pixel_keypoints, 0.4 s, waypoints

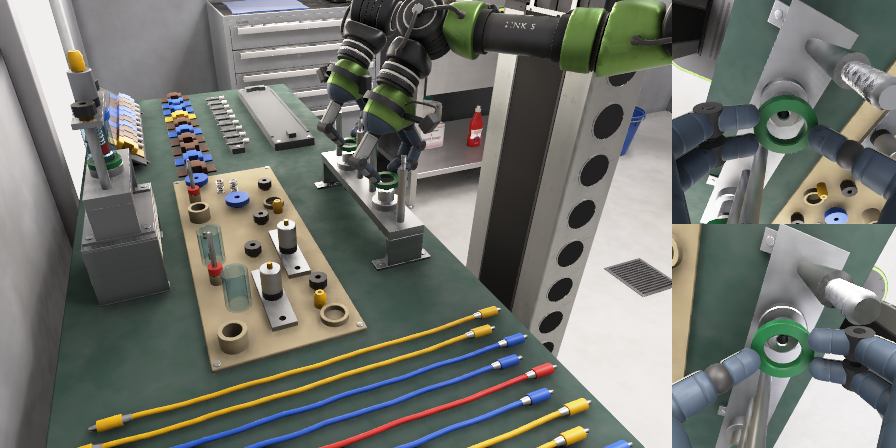R 25 -152 935, 2 84 54, 70 -39 60, 32, tips 0 -25 130, 12 24 131, -12 25 131. L 81 -73 806, 1 85 53, -76 36 -55, 32, tips 0 25 129, 12 -24 131, -12 -25 130. Base. Camera 478, -2 -85 -53

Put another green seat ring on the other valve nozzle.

R511290506505388510519380500t500505498i500496498m500497499 L553333506541444511558433500t500496499i500503499m500503499 B500500500
